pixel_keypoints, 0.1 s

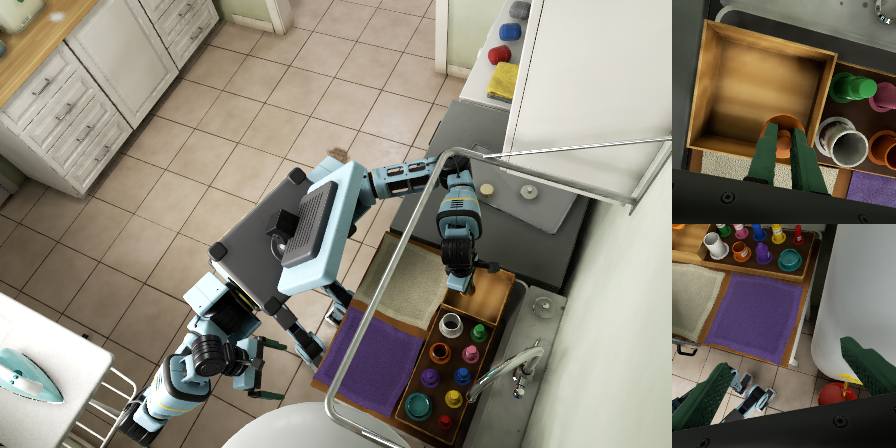R -138 364 1303, 70 35 63, 0 88 -48, 110. L 375 180 1498, 34 53 78, -44 82 -37, 15. Base. Camera 1596, -16 -47 -87

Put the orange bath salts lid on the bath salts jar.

R404705499445679499442759499 L615585488620620489623608487
